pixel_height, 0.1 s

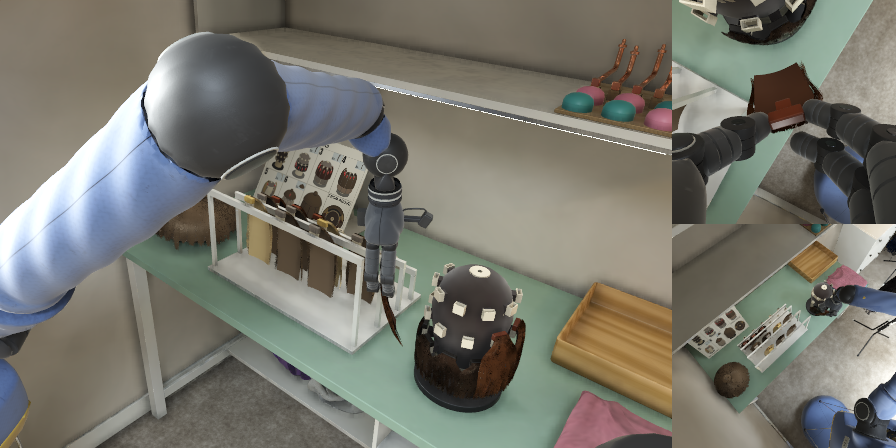R 122 573 850, 9 99 6, -24 8 -97, 20, tips 0 -22 176, 15 24 179, -15 17 177. Base. Camera 850, 2 47 88, 100 -5 0

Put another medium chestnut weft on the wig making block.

R392295261494476505486t500503499i500493498m500501501 B500500500
